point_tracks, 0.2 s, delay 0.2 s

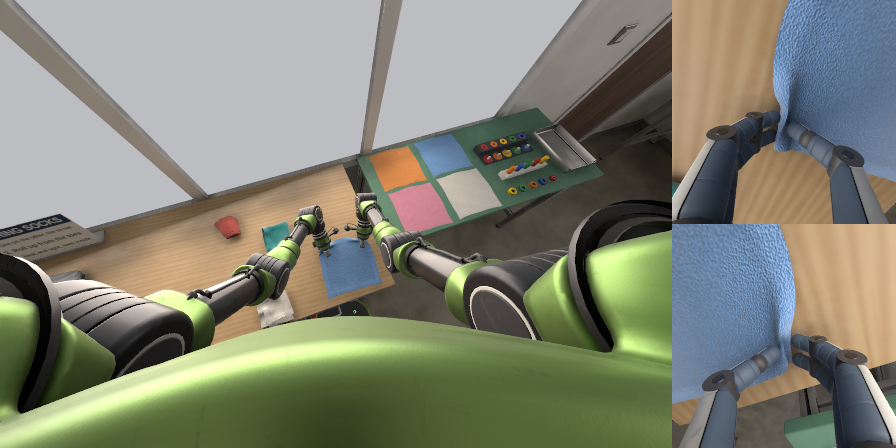R 120 74 1066, 0 44 90, 1 -90 44, 12, tips 0 -13 145, 12 16 146, -12 16 146. L -57 120 1045, 2 44 90, 52 76 -38, 8, tips 0 12 145, 12 -12 147, -12 -14 146. Base. Head -5 66. Camera 1821, 0 -41 -91
0: (363.0, 228.0, 0.958)
1: (360.3, 241.8, 1.059)
2: (360.0, 235.5, 1.073)
3: (0.000, -0.013, 0.145)
4: (0.012, 0.016, 0.146)
5: (-0.012, 0.016, 0.146)
10: (320.8, 239.0, 0.937)
11: (324.2, 251.1, 1.040)
12: (321.2, 246.2, 1.051)
13: (0.000, 0.012, 0.145)
14: (0.012, -0.012, 0.147)
15: (-0.012, -0.014, 0.146)
base: (0.000, 0.000, 0.000)
head: (-0.087, 1.150)

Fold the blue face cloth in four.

0: (363.0, 229.2, 0.959)
1: (360.3, 241.7, 1.062)
2: (360.1, 237.7, 1.071)
3: (0.000, -0.008, 0.146)
4: (0.012, 0.009, 0.147)
5: (-0.012, 0.009, 0.147)
10: (321.2, 239.9, 0.939)
11: (324.0, 251.1, 1.043)
12: (321.9, 247.7, 1.050)
13: (0.000, 0.007, 0.146)
14: (0.012, -0.005, 0.147)
15: (-0.012, -0.008, 0.147)
head: (-0.086, 1.150)
